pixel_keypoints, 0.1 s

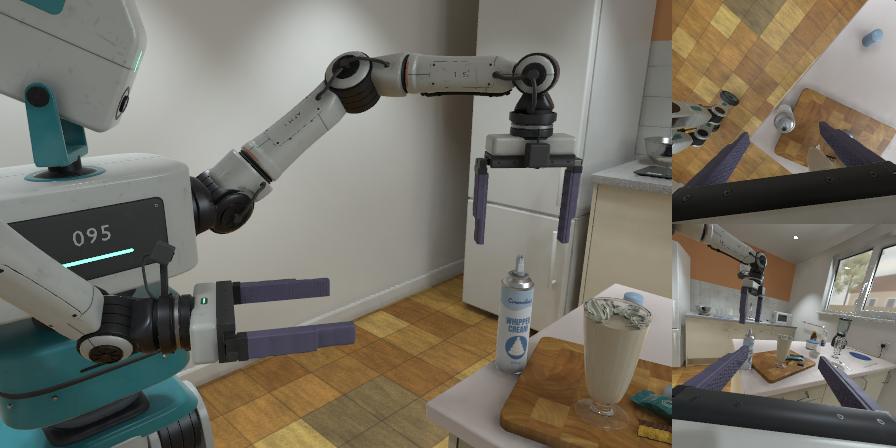R -6 104 651, 98 -6 21, 22 25 -94, 128. L 309 19 875, 1 95 30, 100 -1 -1, 128. Camera 533, -2 -95 -30

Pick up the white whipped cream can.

R401638510488588502510666503 L690425506727528506640531505
